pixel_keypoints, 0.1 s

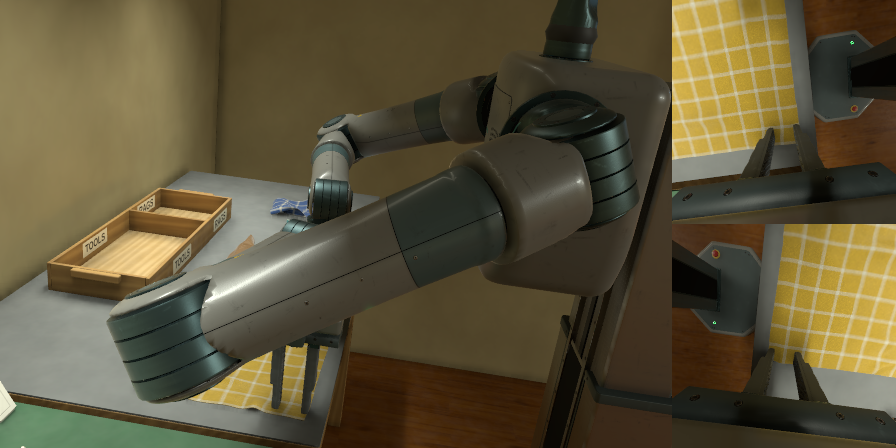R -37 199 1192, -10 94 34, -99 -14 9, 35. L -69 275 971, -10 94 34, 99 14 -9, 35. Base. Camera 604, 10 -94 -34

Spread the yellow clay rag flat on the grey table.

R486559496494649496466642496 L461651496474757495436748496 B500500500
